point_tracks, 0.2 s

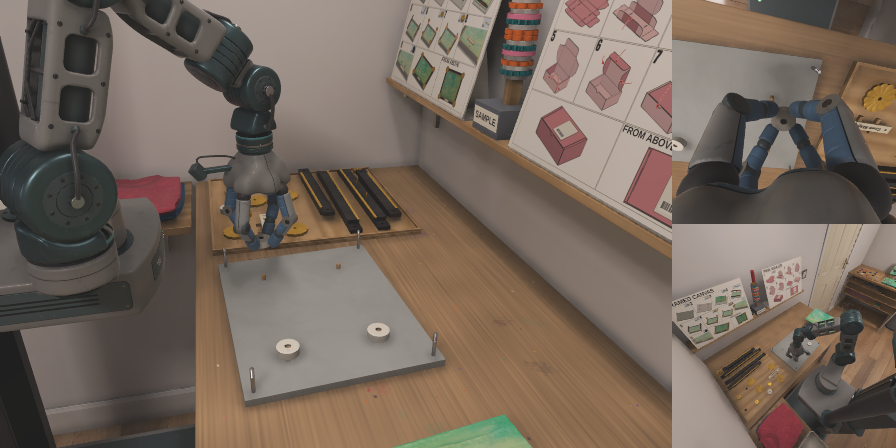R -133 21 942, -1 90 44, 36 -41 84, 28, tips 0 -23 156, 23 0 157, 0 24 157, -24 0 157. Base. Camera 520, 1 -90 -44
0: (255.6, 171.0, 0.889)
1: (253.0, 240.6, 0.922)
2: (266.1, 229.0, 0.962)
3: (0.000, -0.023, 0.156)
4: (0.023, 0.000, 0.157)
5: (0.000, 0.024, 0.157)
6: (-0.024, 0.000, 0.157)
base: (0.000, 0.000, 0.000)

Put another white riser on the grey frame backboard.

0: (257.4, 190.6, 0.881)
1: (256.7, 258.2, 0.920)
2: (265.7, 249.7, 0.948)
3: (0.000, -0.010, 0.150)
4: (0.001, 0.000, 0.146)
5: (0.000, 0.002, 0.146)
6: (-0.003, 0.000, 0.146)
